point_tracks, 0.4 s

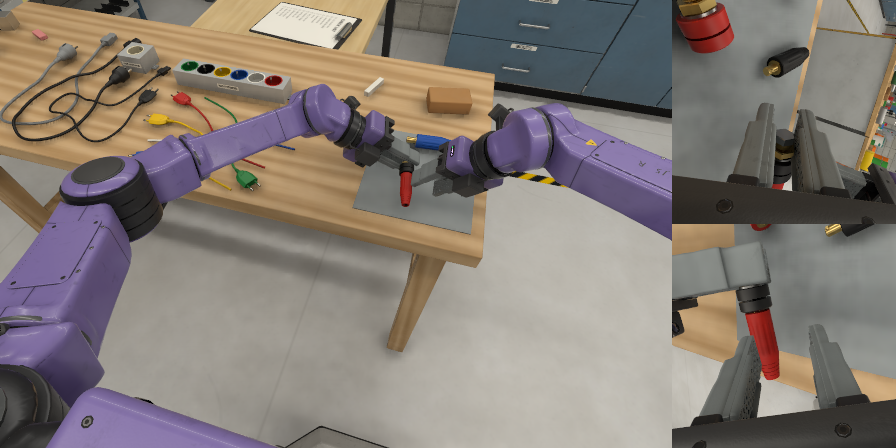R 166 -74 663, -45 18 87, 87 31 39, 40. L 141 -122 719, 85 33 41, 52 -39 -76, 18. Camera 576, 0 -58 -81
0: (481.5, 159.6, 0.559)
1: (414.8, 175.6, 0.652)
2: (440.5, 187.4, 0.675)
10: (356.6, 133.2, 0.669)
11: (414.3, 154.9, 0.705)
12: (401.1, 165.0, 0.733)

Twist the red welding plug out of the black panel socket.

0: (502.5, 177.9, 0.555)
1: (427.0, 183.2, 0.637)
2: (449.5, 181.8, 0.670)
10: (350.0, 135.6, 0.656)
11: (413.0, 153.1, 0.676)
12: (408.0, 155.3, 0.695)
